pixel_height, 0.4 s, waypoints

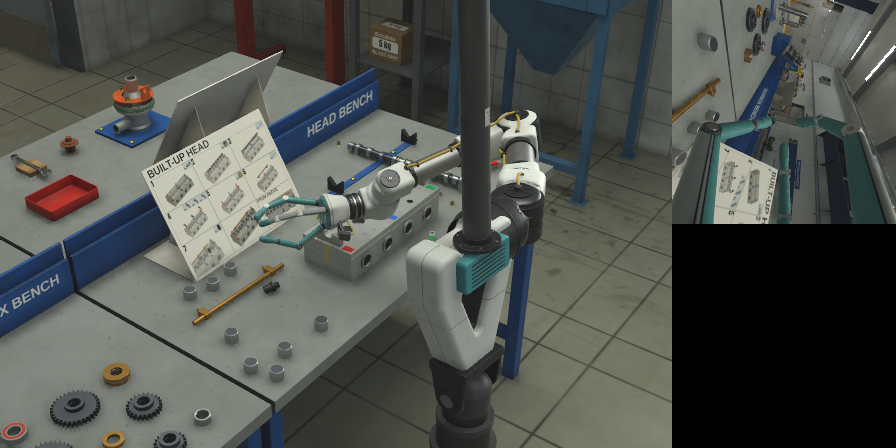R -183 1170 1796, -94 2 -34, -10 -97 22, 43, tips 0 -28 200, 24 14 199, -24 14 199. Base. Camera 1388, -1 54 84, 100 2 0

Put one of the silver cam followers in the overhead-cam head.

R262231209501497496501t500500500i500500500m500500500 B500500500
